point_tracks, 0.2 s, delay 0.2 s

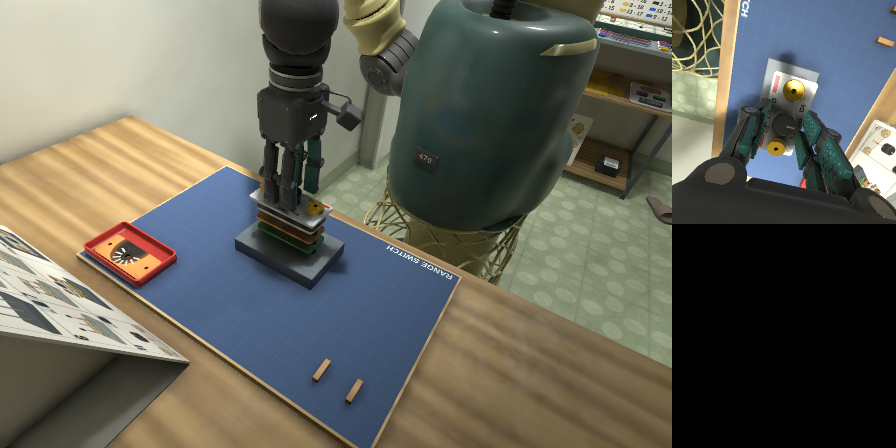R -64 -55 582, -10 75 65, -53 51 -67, 42. Camera 1291, 10 -75 -65
0: (293.8, 106.8, 0.504)
1: (303.6, 175.4, 0.603)
2: (277.6, 194.8, 0.561)

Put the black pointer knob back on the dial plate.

0: (295.6, 46.0, 0.456)
1: (311.7, 127.8, 0.565)
2: (270.7, 153.3, 0.504)
